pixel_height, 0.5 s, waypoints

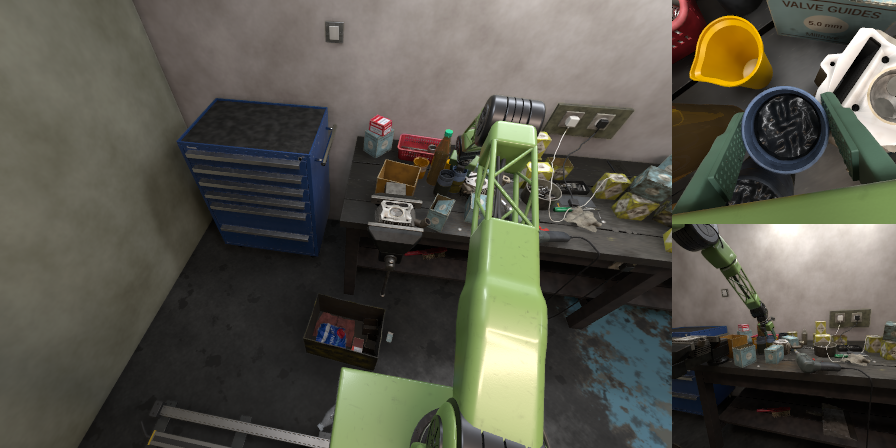R 588 887 1089, 23 88 41, 87 0 -49, 68. Base. Camera 995, 0 76 65, 100 0 0

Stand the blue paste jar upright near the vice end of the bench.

R462161160500500500493 B500500500
